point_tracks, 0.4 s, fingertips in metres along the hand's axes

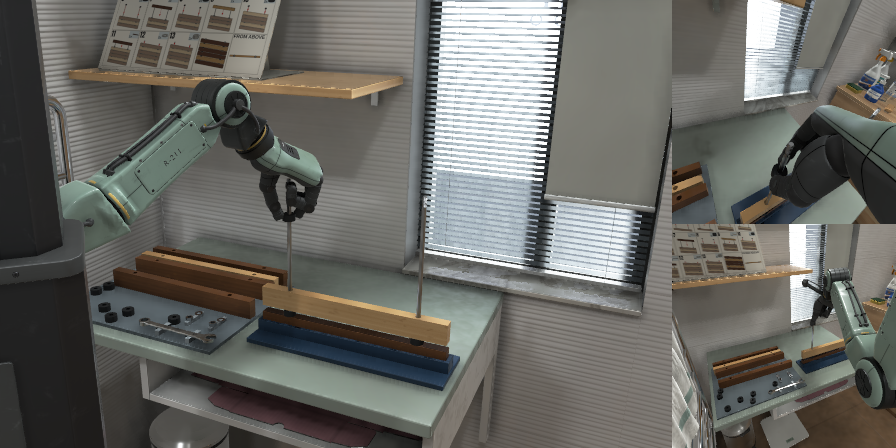R -83 -24 1170, -11 78 62, 96 -7 26, 8, tips 19 37 148, 21 74 150, 8 53 80, -13 50 71. Base. Camera 1342, 1 -95 -31
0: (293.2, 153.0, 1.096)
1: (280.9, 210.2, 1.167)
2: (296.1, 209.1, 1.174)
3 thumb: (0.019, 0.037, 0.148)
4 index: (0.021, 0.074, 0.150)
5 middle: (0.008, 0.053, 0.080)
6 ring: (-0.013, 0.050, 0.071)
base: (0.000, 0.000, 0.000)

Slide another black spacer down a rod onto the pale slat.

0: (293.2, 202.9, 1.122)
1: (283.6, 255.5, 1.195)
2: (294.3, 254.5, 1.200)
3 thumb: (0.020, 0.046, 0.146)
4 index: (0.022, 0.065, 0.147)
5 middle: (0.008, 0.054, 0.077)
6 ring: (-0.013, 0.051, 0.069)
base: (0.000, 0.000, -0.001)
